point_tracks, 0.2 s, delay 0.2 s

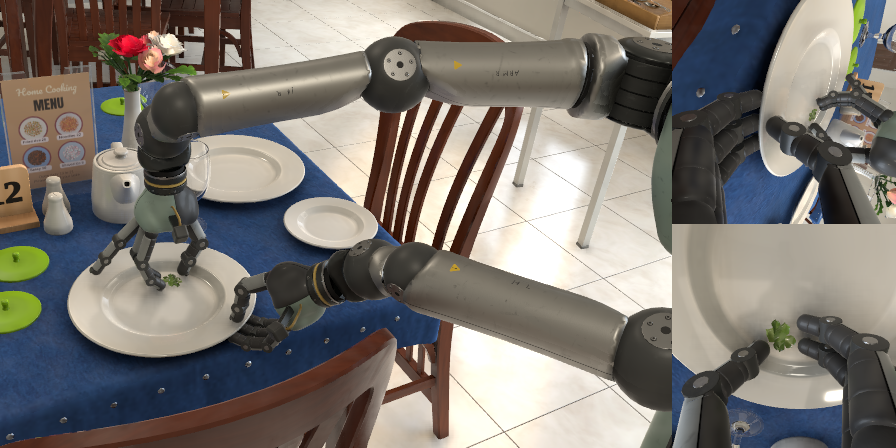R -255 69 1168, -8 85 53, -88 18 -44, 25, tips 0 -22 145, 23 20 147, 0 20 146, -23 103 129. L -141 124 1080, -81 29 51, -47 -84 -27, 2, tips 0 -7 141, 23 -26 146, 0 -26 146, -23 -26 146. Camera 731, 9 -84 -53
0: (165.4, 200.5, 1.104)
1: (182.3, 265.1, 1.177)
2: (153.4, 271.3, 1.158)
3: (0.000, -0.022, 0.145)
4: (0.023, 0.020, 0.147)
5: (0.000, 0.020, 0.146)
6: (-0.023, 0.103, 0.129)
10: (302.2, 290.2, 1.019)
11: (231.4, 304.6, 1.077)
12: (239.2, 317.0, 1.083)
13: (0.000, -0.007, 0.141)
14: (0.023, -0.026, 0.146)
15: (0.000, -0.026, 0.146)
16: (-0.023, -0.026, 0.146)

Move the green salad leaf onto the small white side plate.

0: (165.9, 203.5, 1.106)
1: (182.4, 267.9, 1.179)
2: (154.0, 274.0, 1.160)
4: (0.023, 0.020, 0.146)
5: (0.000, 0.021, 0.146)
6: (-0.023, 0.103, 0.128)
10: (302.2, 290.2, 1.018)
11: (231.7, 305.1, 1.077)
12: (239.0, 316.6, 1.082)
13: (0.000, -0.008, 0.140)
14: (0.023, -0.024, 0.145)
15: (0.000, -0.024, 0.145)
16: (-0.023, -0.024, 0.145)
